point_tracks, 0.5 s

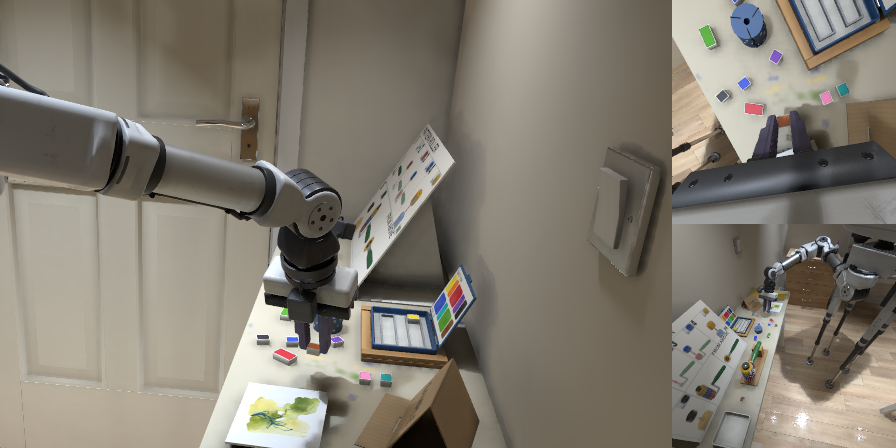R -29 157 840, 3 81 59, 96 15 -25, 18. Base. Camera 464, 9 -95 -31
0: (309.3, 271.7, 0.770)
1: (300.6, 336.7, 0.845)
2: (327.3, 342.2, 0.835)
base: (0.000, 0.000, 0.000)

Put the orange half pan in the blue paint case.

0: (373.7, 251.6, 0.845)
1: (366.4, 314.1, 0.918)
2: (380.0, 315.3, 0.915)
